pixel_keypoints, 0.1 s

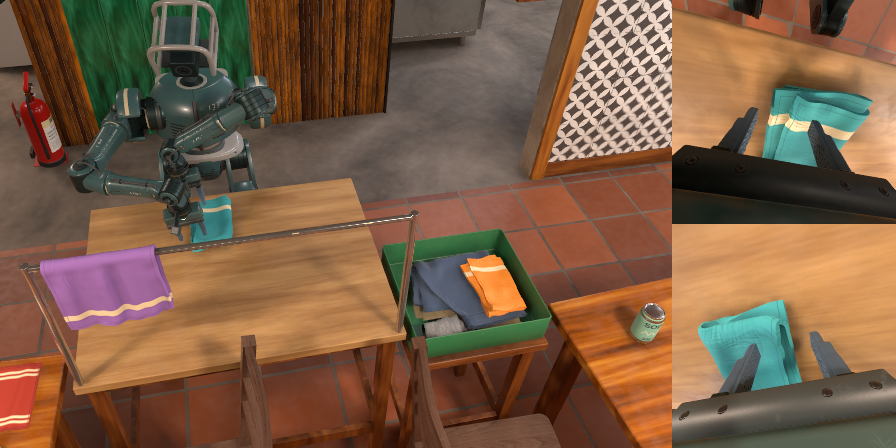R -453 31 1983, 9 60 80, -97 24 -7, 64. L -475 -66 2082, 18 77 60, 97 -25 3, 65. Base. Camera 2242, 1 -72 -69

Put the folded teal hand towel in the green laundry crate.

R341477497366508498336518497 L340423498365463498337474497
